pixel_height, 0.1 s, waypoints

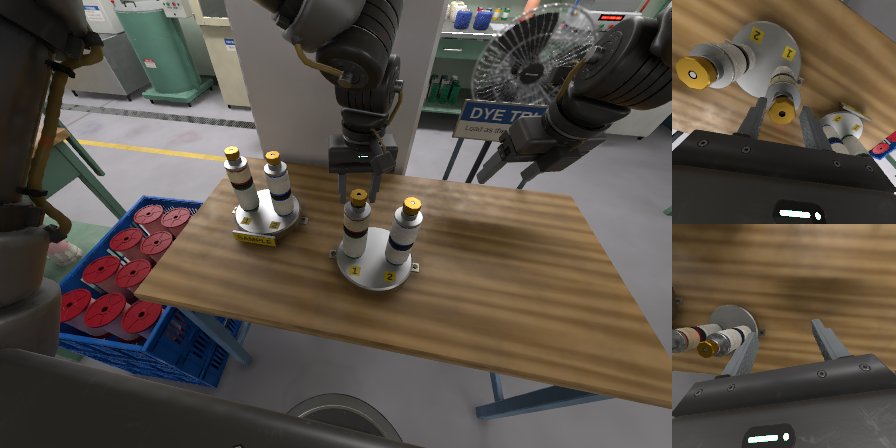R 307 286 368, -3 94 34, 100 0 7, 74. L 43 340 371, 0 100 0, -100 0 -4, 47. Base. Head 11 49. Camera 559, 0 75 66, 100 0 0

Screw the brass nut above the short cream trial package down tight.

R506174273 L357195220500500501501 B500500500
